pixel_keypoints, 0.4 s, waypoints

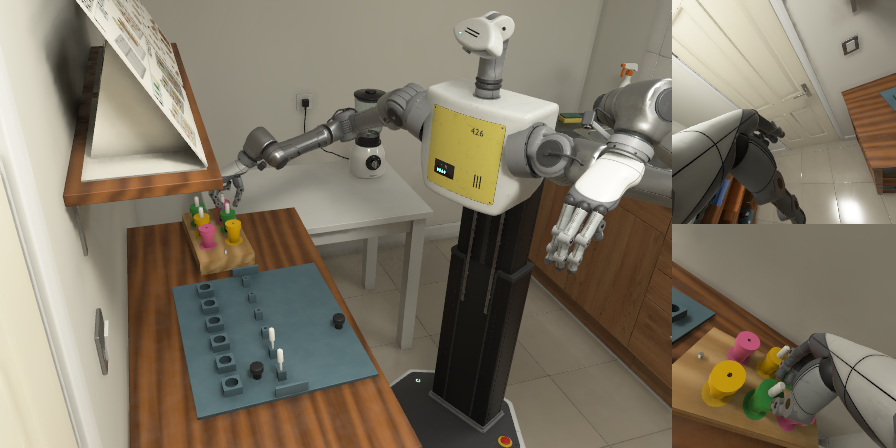R -350 -68 1911, -7 86 50, -98 4 -21, 29, tips 15 28 134, 26 73 136, 7 73 136, -11 45 67. L 374 32 922, -2 87 50, 73 -33 60, 104, tips 9 10 133, 25 -112 135, 7 -113 135, -11 -113 131. Base. Camera 1901, 2 -87 -49

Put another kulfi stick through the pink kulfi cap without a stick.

R392410471402461473384463472t500500500i500500500m500501500r500499504 L755425500755509500717550500 B500500500
